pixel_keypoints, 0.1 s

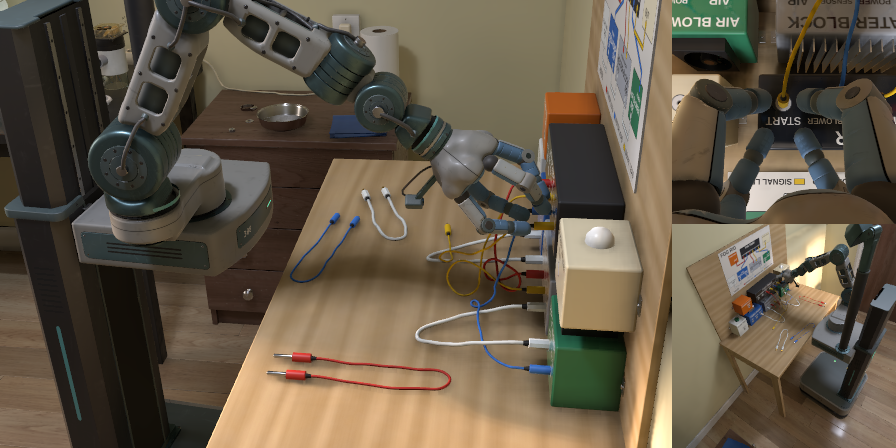R 275 -22 1214, 81 56 14, 51 -81 28, 38, tips 0 -29 158, 29 0 158, 0 28 158, -28 0 158. Base. Camera 1551, -5 -88 -47

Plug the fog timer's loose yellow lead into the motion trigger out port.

R617392499675487501691443500t500504500i496500500m500498500r502500500 B500500500
